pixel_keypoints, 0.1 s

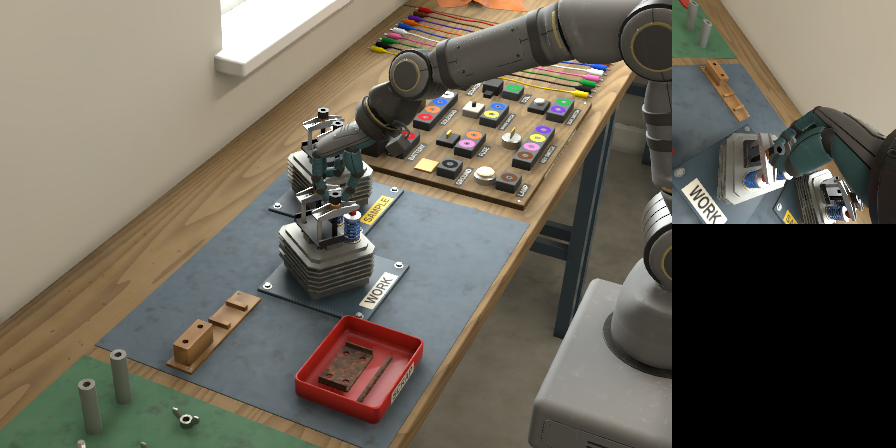R -1 -42 1380, -1 83 55, -97 -15 21, 5, tips 12 27 103, 15 51 105, 6 38 53. Base. Camera 887, 2 -83 -55

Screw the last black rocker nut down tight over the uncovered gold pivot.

R500339500504457498493450501t503514495i501485494m500500500 B500500500
